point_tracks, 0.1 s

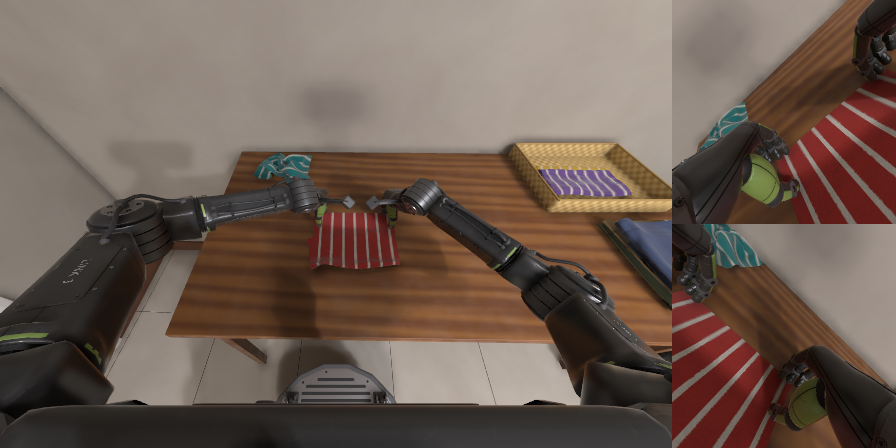R 160 -19 744, 0 62 79, -11 -78 61, 37, tips 15 21 125, 21 73 125, 4 73 125, -13 73 121, -28 75 109. L -46 -23 744, 0 61 79, -13 79 -60, 37, tips 15 -21 125, 21 -73 125, 4 -73 125, -13 -73 122, -28 -76 109. Base. Head 0 52. Camera 1354, 0 -61 -79
0: (394.3, 188.4, 0.649)
1: (389.2, 224.2, 0.726)
2: (384.6, 209.9, 0.762)
3: (0.015, 0.021, 0.125)
4: (0.021, 0.073, 0.125)
5: (0.004, 0.073, 0.125)
6: (-0.013, 0.073, 0.121)
7: (-0.028, 0.075, 0.109)
10: (317.9, 187.2, 0.649)
11: (318.5, 222.8, 0.727)
12: (321.7, 208.5, 0.761)
13: (0.015, -0.021, 0.125)
14: (0.021, -0.073, 0.125)
15: (0.004, -0.073, 0.125)
16: (-0.013, -0.073, 0.122)
17: (-0.028, -0.076, 0.109)
base: (0.000, 0.000, 0.000)
head: (0.000, 0.906)

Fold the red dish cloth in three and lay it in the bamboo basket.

0: (394.1, 189.9, 0.654)
1: (389.0, 225.3, 0.730)
2: (384.5, 211.0, 0.766)
10: (318.1, 188.3, 0.652)
11: (318.7, 223.7, 0.730)
12: (321.9, 209.4, 0.765)
13: (0.015, -0.020, 0.125)
17: (-0.028, -0.075, 0.109)
head: (0.002, 0.905)
